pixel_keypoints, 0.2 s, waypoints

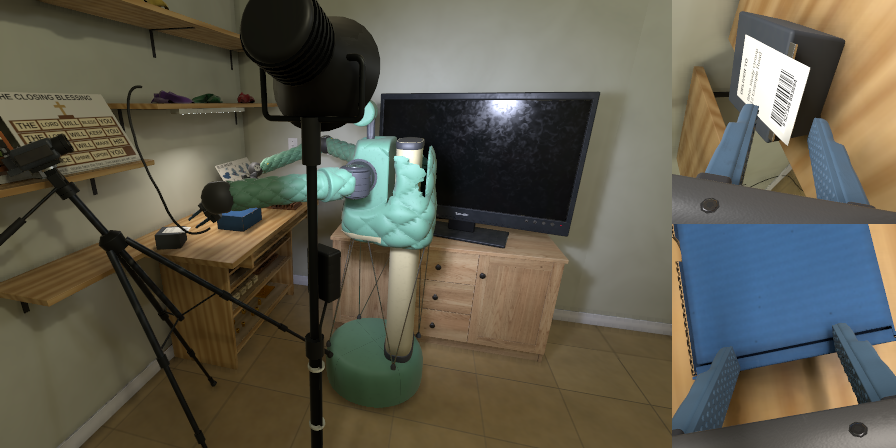R -509 -123 2102, -14 97 -21, -97 -9 24, 70. L -679 -9 1726, -81 58 8, 57 75 33, 38. Base. Camera 1458, 0 -95 -32

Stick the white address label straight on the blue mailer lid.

R417440500420470500406468500 L371483502355510500349499503 B500500500
